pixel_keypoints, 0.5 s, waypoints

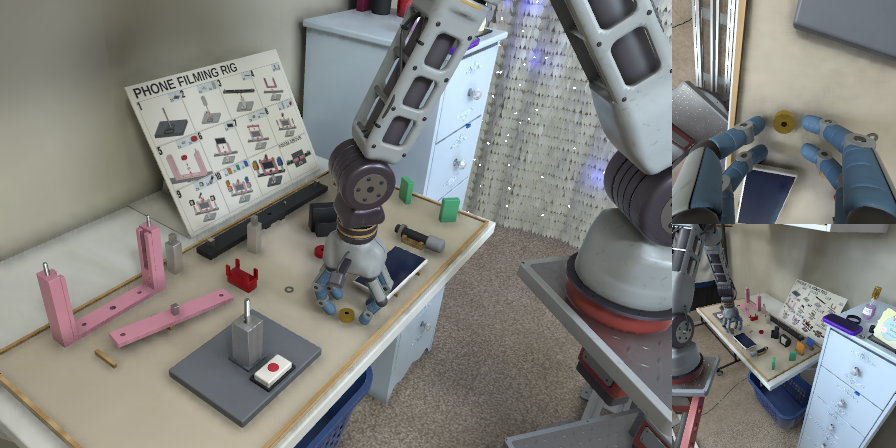R 24 130 903, -4 79 61, -94 -23 24, 40, tips 19 -28 146, 18 28 146, -18 27 147, -18 -28 146. Base. Camera 1429, 7 -85 -52

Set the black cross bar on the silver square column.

R507488515522583511485566514t500496500i500504500m500504500r500496500 B500500500
